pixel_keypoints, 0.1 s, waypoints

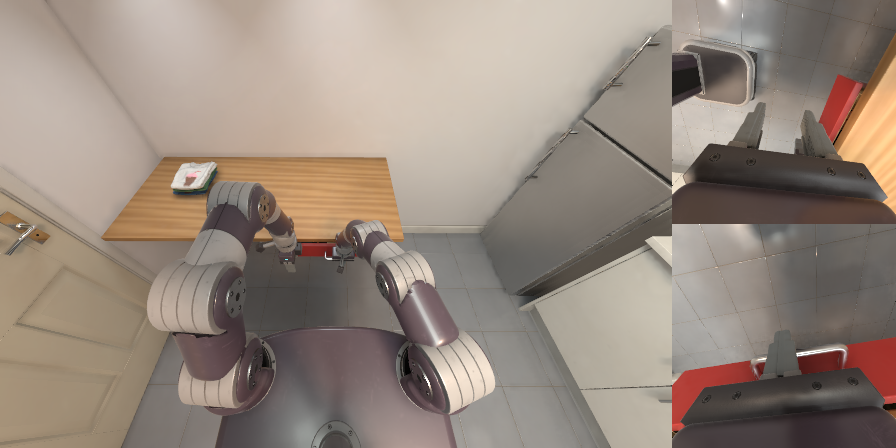R 29 182 1045, -3 55 84, -100 -1 -3, 0. L -166 146 853, 0 62 79, 0 -79 62, 51. Base. Head 0 52. Camera 1653, 0 -62 -79

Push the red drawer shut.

R507538505 L451529500457544500455568499 B500500500 E503500
